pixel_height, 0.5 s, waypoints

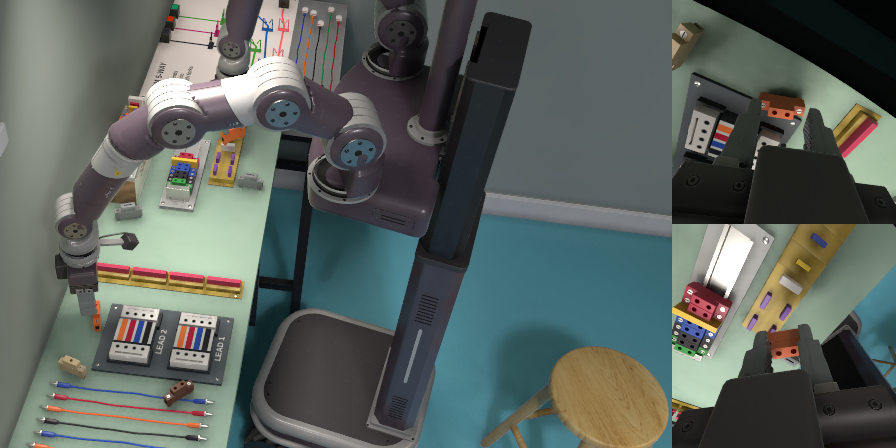R -100 1253 1492, 0 100 0, 77 0 64, 29. L -327 1305 1012, 0 100 0, -22 0 98, 45. Base. Camera 1378, 8 72 69, 99 -11 0

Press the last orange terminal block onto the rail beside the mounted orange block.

R196124119500569499471 L087297073 B500500500
